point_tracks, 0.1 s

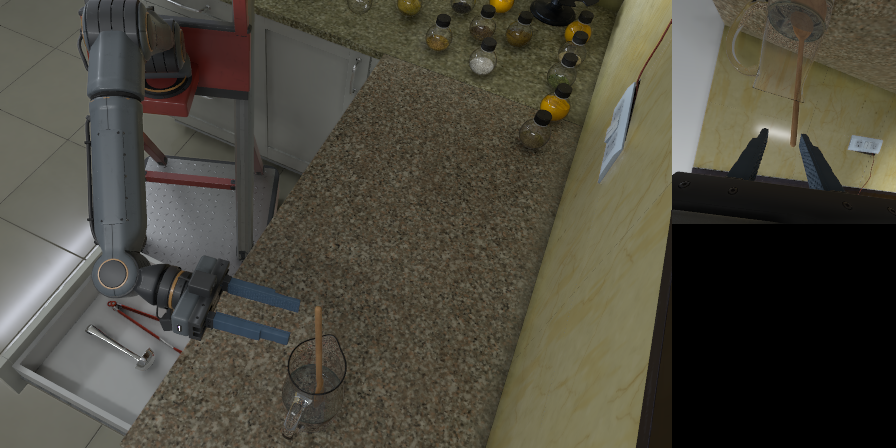R -77 153 913, 96 27 -3, 21 -70 68, 52. Camera 1956, 8 -57 -82
0: (213.8, 298.9, 0.916)
1: (280.0, 338.2, 0.888)
2: (292.3, 301.4, 0.937)

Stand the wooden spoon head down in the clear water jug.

0: (187.2, 287.4, 0.906)
1: (253.5, 326.6, 0.879)
2: (267.2, 289.9, 0.928)
